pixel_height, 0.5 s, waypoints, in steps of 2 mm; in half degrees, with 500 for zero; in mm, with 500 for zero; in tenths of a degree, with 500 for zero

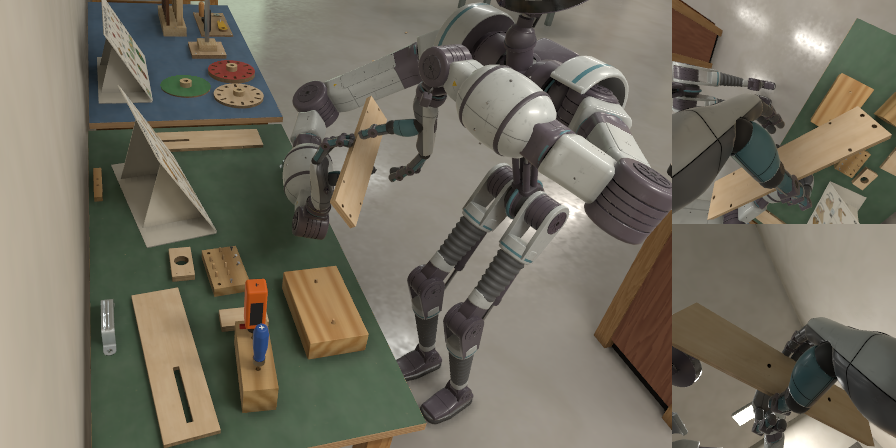R 149 748 1278, 73 -64 -23, -65 -76 3, 74, tips 21 11 153, 29 105 155, 6 106 154. L 194 700 1217, -73 65 21, -66 -75 2, 106, tips 21 5 153, 30 -121 154, 6 -121 155. Base. Camera 1888, 8 60 80, 99 -13 0

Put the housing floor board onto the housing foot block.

R357155570500500500485t502524498i501487500m500493499 L366160578501503501483t500492501i500507501m500506500 B500500500
